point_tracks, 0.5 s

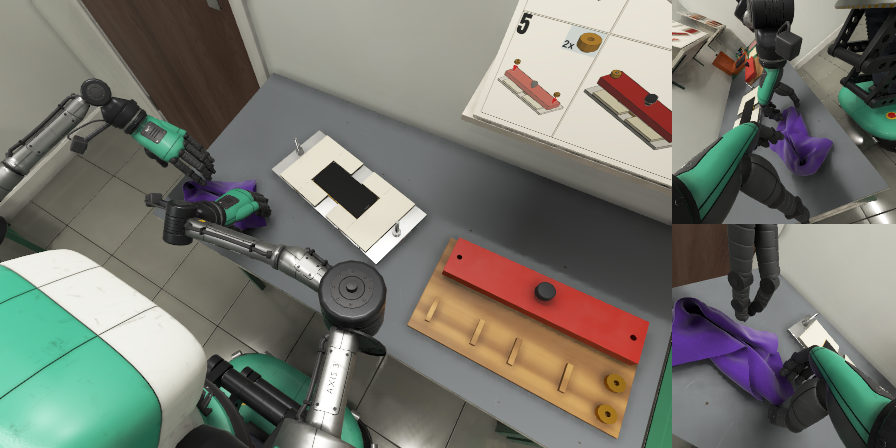R -202 -7 879, 14 44 89, 48 -81 33, 46, tips 15 16 125, 21 77 126, 4 77 125, -12 78 122, -27 80 109. L -344 -118 882, 12 41 90, -89 -36 29, 96, tips 15 12 123, 21 -104 125, 4 -106 126, -13 -107 121, -28 -104 102. Base. Camera 783, -10 -44 -89
0: (224.5, 192.6, 0.773)
1: (236.9, 231.9, 0.868)
2: (253.4, 208.1, 0.890)
3: (0.015, 0.016, 0.125)
4: (0.021, 0.077, 0.126)
5: (0.004, 0.077, 0.125)
6: (-0.012, 0.078, 0.122)
7: (-0.027, 0.080, 0.109)
10: (153.8, 138.3, 0.773)
11: (163.1, 162.4, 0.898)
12: (203.1, 179.0, 0.865)
13: (0.015, 0.012, 0.123)
14: (0.021, -0.104, 0.125)
15: (0.004, -0.106, 0.126)
16: (-0.013, -0.107, 0.121)
17: (-0.028, -0.104, 0.102)
base: (0.000, 0.000, 0.000)

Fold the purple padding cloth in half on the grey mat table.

0: (226.9, 193.8, 0.780)
1: (238.4, 233.4, 0.874)
2: (254.6, 209.8, 0.897)
3: (0.014, 0.016, 0.125)
4: (0.021, 0.078, 0.126)
10: (154.0, 138.4, 0.774)
11: (163.2, 162.5, 0.899)
12: (203.2, 179.1, 0.865)
14: (0.021, -0.106, 0.125)
15: (0.004, -0.107, 0.126)
